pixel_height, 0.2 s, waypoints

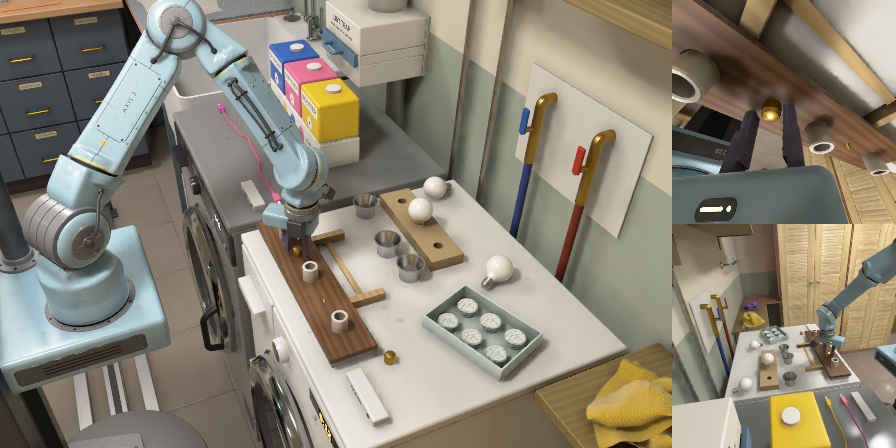R -68 831 992, -1 100 -1, 94 0 -33, 29. Base. Camera 883, 0 61 79, 100 0 0

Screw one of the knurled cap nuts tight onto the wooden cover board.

R303245053501444500499 B500500500
